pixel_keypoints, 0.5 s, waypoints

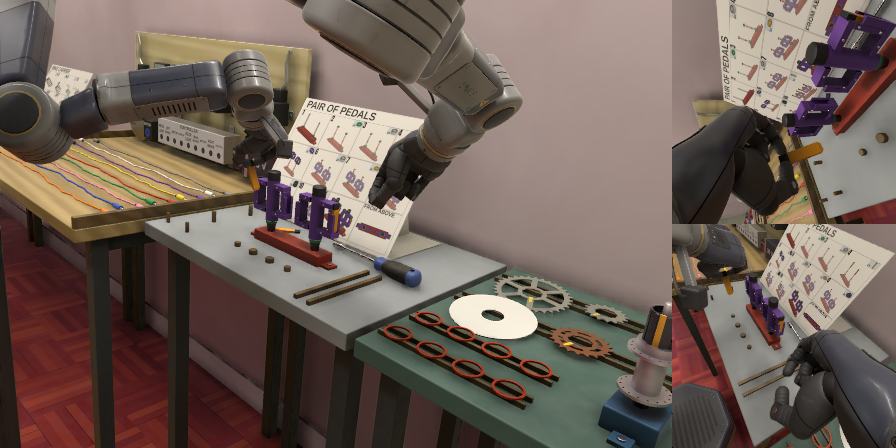R 50 -28 804, -55 79 27, 4 -30 95, 5, tips 17 33 106, 18 61 108, 7 43 74, -10 40 66, -22 39 60. L -159 -108 1016, -55 54 64, -64 22 -73, 3, tips 18 -33 107, 19 -58 108, 6 -45 63, -10 -43 56, -22 -42 51. Base. Camera 390, 9 -95 -30

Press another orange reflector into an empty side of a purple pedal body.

R582366501533474498533465503i500499500m500500500r500500500l500500499 L500378523455414531461412527t501491495i502510495m500500500r500500500l500500501 B500500500
